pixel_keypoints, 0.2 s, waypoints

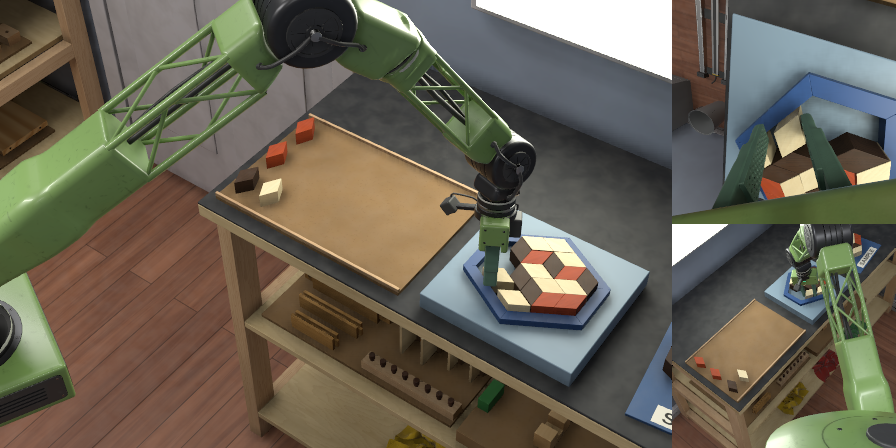R 267 90 1906, 1 83 55, 14 -55 82, 39. Base. Camera 1485, -4 -71 -70

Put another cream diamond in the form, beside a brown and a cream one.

R664495496659599495659569495 B500500500
